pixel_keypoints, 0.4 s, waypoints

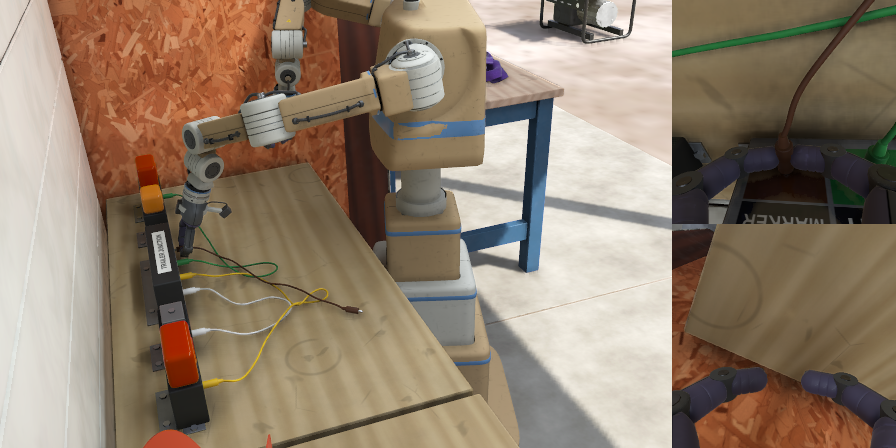R -163 -218 1922, -17 75 64, -67 39 -63, 24, tips 0 -20 130, 0 20 130. L -361 64 1616, -31 84 45, 27 53 -80, 6, tips 0 12 129, 0 -11 129. Base. Camera 1631, -6 -88 -48

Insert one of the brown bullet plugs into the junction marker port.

R446327500447378500435385500i500500500 L351474497340543499339537495t500486491i500523484 B500500500
